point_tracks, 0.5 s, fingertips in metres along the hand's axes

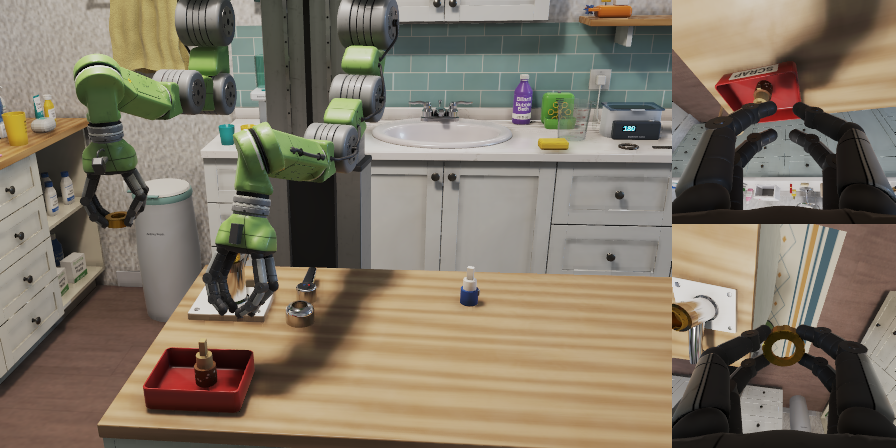R -410 -14 1268, 2 93 36, -99 5 -10, 27, tips 19 -21 146, 18 21 146, -18 23 145, -18 -24 146. L -157 133 1074, -14 99 1, 94 14 -30, 17, tips 18 17 145, 18 -16 145, -18 -15 145, -18 14 145. Base. Camera 633, -2 -93 -36
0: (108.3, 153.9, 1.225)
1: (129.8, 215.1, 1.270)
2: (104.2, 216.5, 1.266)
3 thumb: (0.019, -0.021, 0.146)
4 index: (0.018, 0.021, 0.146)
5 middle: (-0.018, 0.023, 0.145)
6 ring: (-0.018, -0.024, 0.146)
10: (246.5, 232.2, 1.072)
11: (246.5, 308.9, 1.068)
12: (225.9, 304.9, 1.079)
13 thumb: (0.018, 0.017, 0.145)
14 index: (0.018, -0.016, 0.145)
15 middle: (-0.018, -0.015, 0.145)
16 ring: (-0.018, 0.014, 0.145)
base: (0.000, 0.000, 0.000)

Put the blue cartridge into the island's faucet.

0: (108.5, 153.8, 1.225)
1: (125.8, 215.2, 1.270)
2: (108.4, 216.1, 1.266)
3 thumb: (0.018, -0.010, 0.142)
4 index: (0.021, 0.003, 0.139)
5 middle: (-0.015, 0.004, 0.138)
6 ring: (-0.015, -0.005, 0.139)
10: (320.6, 218.2, 1.115)
11: (315.2, 291.0, 1.123)
12: (298.7, 282.9, 1.151)
13 thumb: (0.018, 0.019, 0.147)
14 index: (0.018, -0.018, 0.146)
15 middle: (-0.018, -0.019, 0.146)
16 ring: (-0.018, 0.018, 0.146)
